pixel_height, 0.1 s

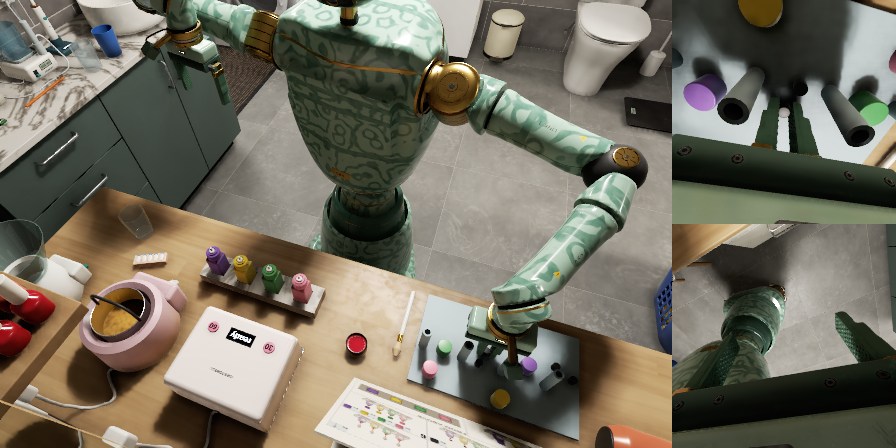R -325 521 809, 0 100 0, -84 0 54, 110. L 269 782 282, 1 100 0, -94 1 35, 13. Base. Camera 805, -3 79 61, 100 4 0

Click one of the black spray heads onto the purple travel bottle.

L487347032500500500488 B500500500
